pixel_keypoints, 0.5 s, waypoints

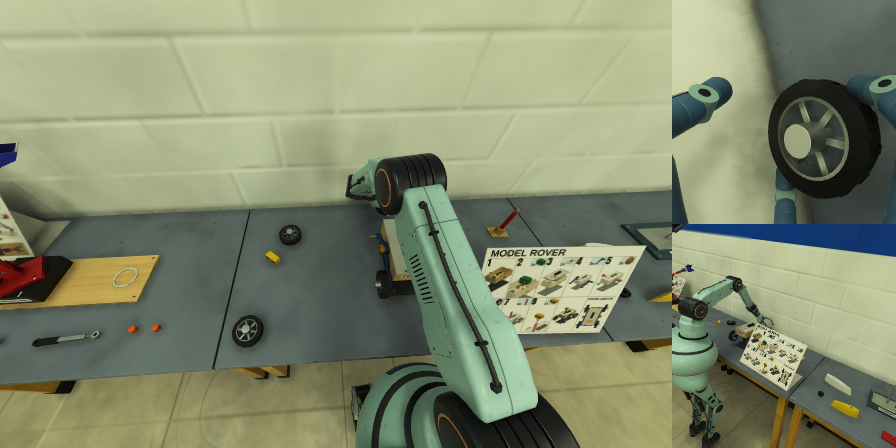R 227 -98 948, 62 9 78, -56 75 36, 93, tips 0 -50 147, 48 30 146, -49 30 146. Base. Camera 767, 0 -62 -78

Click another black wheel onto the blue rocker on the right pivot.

R539455500561450504546477497t500499500i481493499m521490499 B500500500
